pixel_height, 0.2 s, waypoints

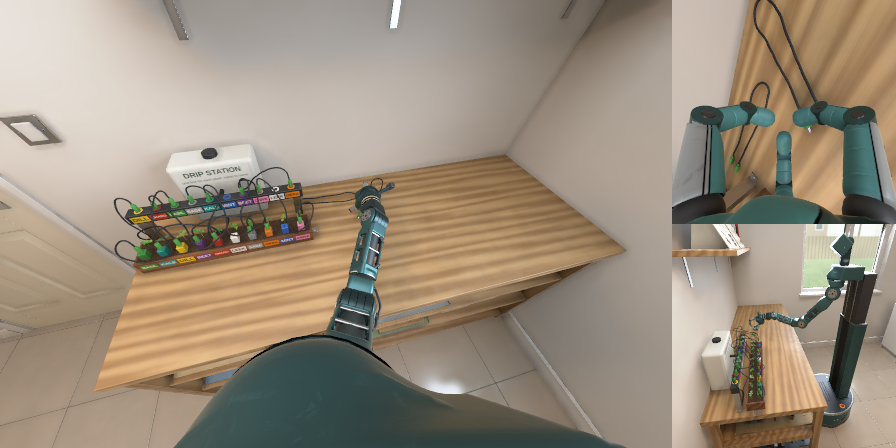R 112 632 637, 0 74 67, 3 67 -74, 24, tips 0 -20 136, 17 10 136, -17 10 137. Base. Camera 708, 0 77 64, 100 0 0

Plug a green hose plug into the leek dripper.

R363200070496501501501t500500501i500500500m500500500 B500500500
